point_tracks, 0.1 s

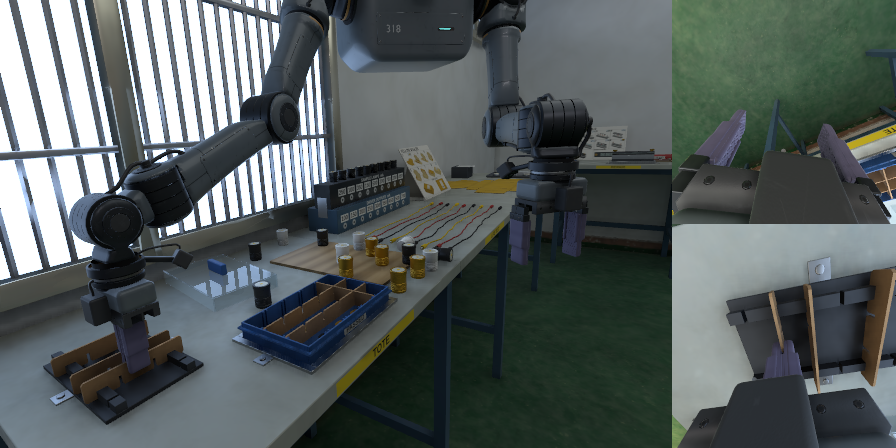R -290 197 535, 6 97 23, -81 -9 58, 2. L 353 47 618, 6 97 24, -97 11 -23, 94. Base. Camera 332, -6 -97 -24
0: (119.4, 281.5, 0.507)
1: (139.1, 361.1, 0.528)
2: (131.6, 356.5, 0.541)
10: (550.6, 179.5, 0.590)
11: (516.0, 255.3, 0.605)
12: (572.8, 246.4, 0.631)
base: (0.000, 0.000, 0.000)

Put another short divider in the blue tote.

0: (118.3, 276.1, 0.505)
1: (137.8, 355.9, 0.527)
2: (130.9, 351.8, 0.539)
10: (550.5, 179.6, 0.590)
11: (515.9, 255.4, 0.605)
12: (572.7, 246.5, 0.631)
